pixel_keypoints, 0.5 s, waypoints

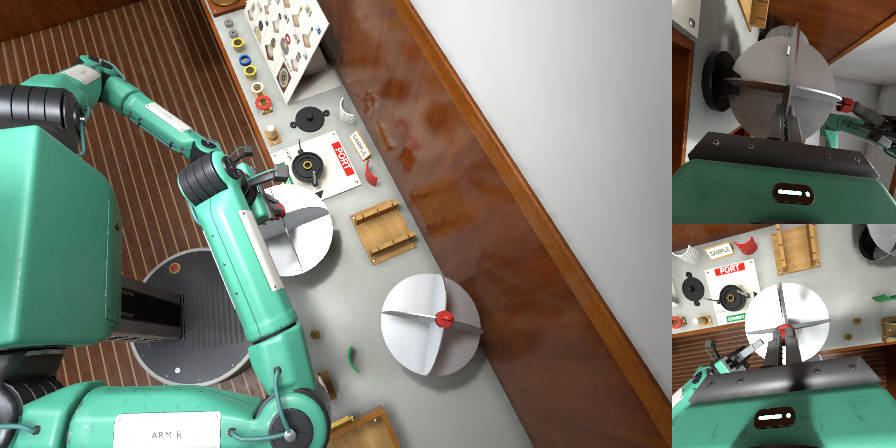R -127 -35 770, 32 15 93, 39 88 -28, 6. L -192 -50 953, 74 64 -21, 1 -32 -95, 2. Base. Camera 1021, 1 -32 -95

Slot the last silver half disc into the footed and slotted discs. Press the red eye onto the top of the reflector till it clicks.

R406453500436467499439479501 L394432496426474499427477492 B500500500
